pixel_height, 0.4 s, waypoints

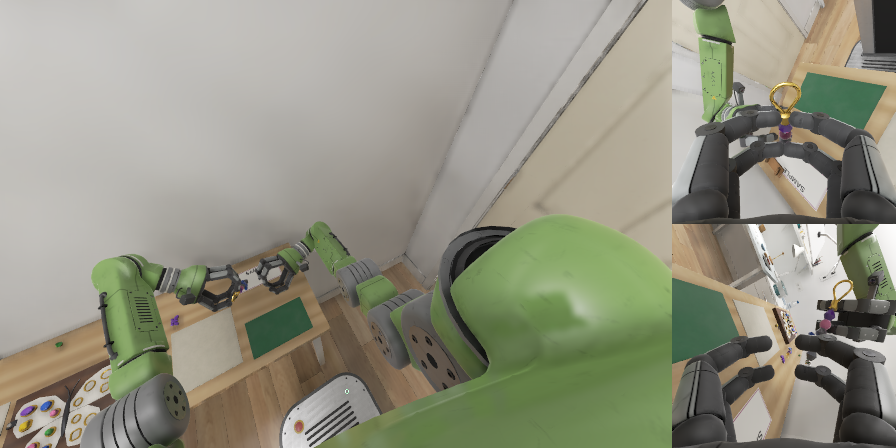R -230 672 311, -67 11 -73, -36 -91 19, 22, tips 18 -19 131, 18 19 131, -18 19 130, -18 -19 131. L -275 604 268, 78 61 13, -40 65 -65, 6, tips 18 12 131, 18 -10 131, -18 -6 129, -18 6 129. Base. Camera 795, 0 76 65, 100 0 0

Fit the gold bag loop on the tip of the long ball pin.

R263282133549502554501t500500500i500500500m500499500r500501500 L236289182543534523494t500490494i500514491m500511492r500489492 B500500500
